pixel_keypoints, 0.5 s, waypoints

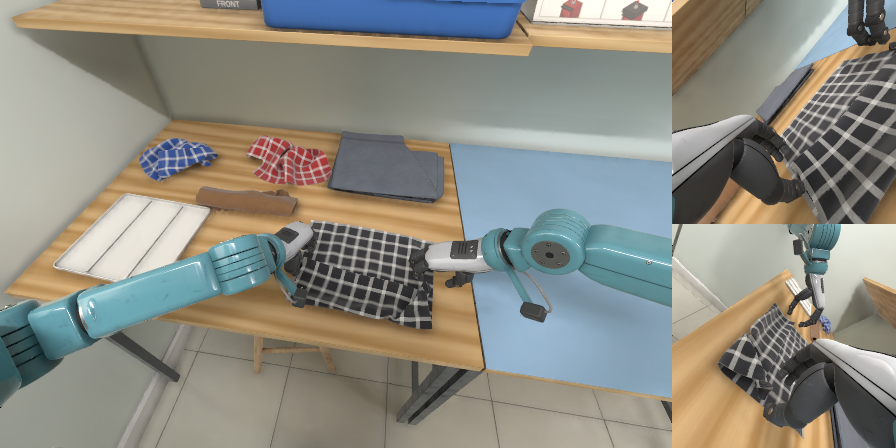R 190 104 575, 3 50 86, -94 -28 20, 39, tips 15 20 124, 21 74 125, 4 74 125. L -69 71 621, 3 49 87, -39 81 -44, 40, tips 15 -19 124, 21 -74 125, 4 -74 125. Base. Head 9 49. Camera 1332, 0 -66 -75

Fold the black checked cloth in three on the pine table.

R618508525615573500585544524t500500500i500500500m500500500 L459478494460548486473509495t500500500i500500500m500500500 B500500500
